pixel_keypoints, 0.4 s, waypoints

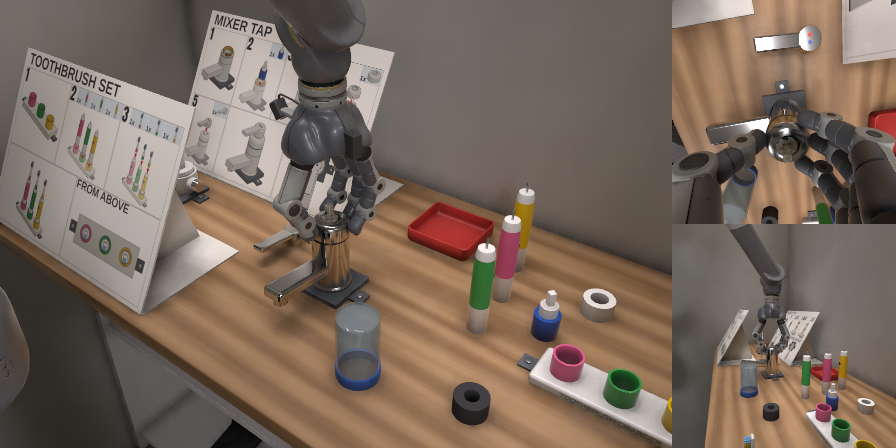R -12 -7 896, 2 83 56, 77 -37 52, 48, tips 0 -32 175, 30 23 175, 0 39 178, -30 25 176. Base. Camera 616, -2 -83 -56

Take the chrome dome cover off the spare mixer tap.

R488374500475501504505480495t500528490i500494499m500472493r500490498 B500500500
